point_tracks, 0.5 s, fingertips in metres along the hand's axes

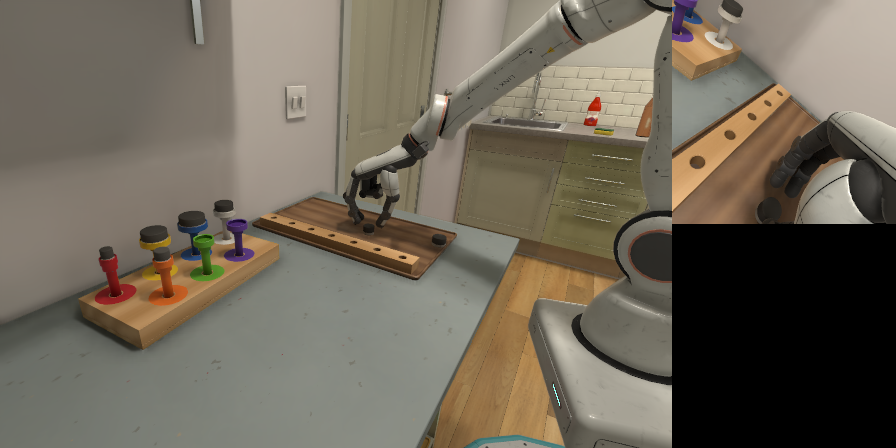R 84 -15 931, -7 91 40, -90 -22 36, 36, tips 21 38 176, 34 95 178, 8 96 178, -14 57 94, -30 55 84. Base. Camera 1248, 3 -92 -39
0: (373.8, 170.1, 0.883)
1: (379.2, 219.3, 0.921)
2: (358.2, 214.4, 0.941)
3 thumb: (0.021, 0.038, 0.176)
4 index: (0.034, 0.095, 0.178)
5 middle: (0.008, 0.096, 0.178)
6 ring: (-0.014, 0.057, 0.094)
7 little: (-0.030, 0.055, 0.084)
base: (0.000, 0.000, 0.000)

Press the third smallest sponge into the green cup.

0: (373.6, 176.2, 0.888)
1: (378.9, 224.9, 0.926)
2: (358.2, 219.9, 0.946)
4 index: (0.034, 0.094, 0.178)
5 middle: (0.008, 0.095, 0.178)
6 ring: (-0.014, 0.057, 0.093)
